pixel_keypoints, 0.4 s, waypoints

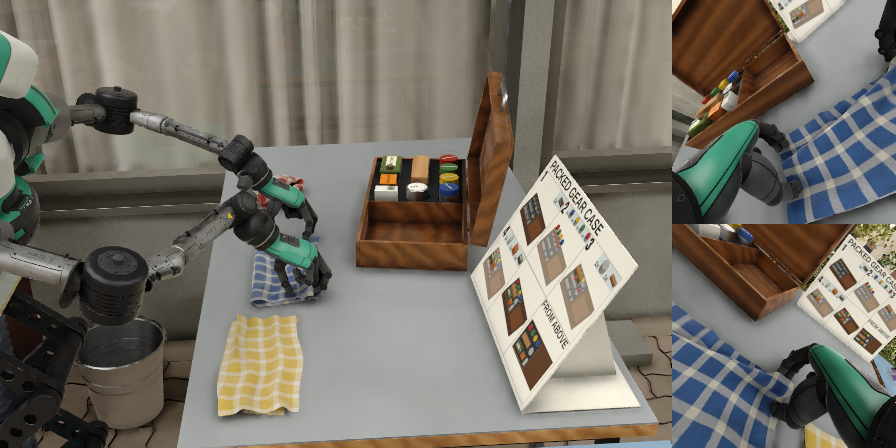R -65 124 1628, 8 86 50, 99 -11 2, 39, tips 15 20 124, 24 73 126, 6 73 125, -10 40 65, -22 39 57. L -101 24 1833, 3 89 46, -100 5 -5, 51, tips 16 -15 124, 24 -80 125, 6 -81 125, -10 -40 66, -21 -39 59. Base. Camera 1702, -3 -89 -46

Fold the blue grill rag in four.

R460514500451595500483589500t500499500i500502500m501501500r500500500l501499502 L451440499436515499470512500t500501500i500499500m501500500r500500500l500500500 B500500500
